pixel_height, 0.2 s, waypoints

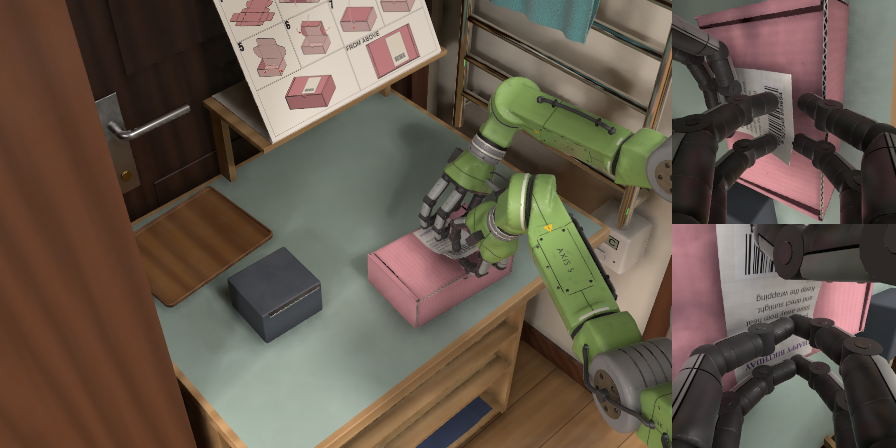R 142 1059 1046, -49 81 -32, -66 -59 -46, 0, tips 19 1 142, 18 10 148, -18 11 149, -18 3 142. L 188 1042 975, -23 86 45, 40 51 -76, 13, tips 18 17 146, 18 -12 145, -18 -12 145, -18 14 146. Base. Camera 1140, -3 71 71, 100 4 0

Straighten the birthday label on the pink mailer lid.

R438233068499499499500t500498502i500486494m500484493r500498501 L471252098501497501501t500500500i500500500m500500500r500507501 B500500500
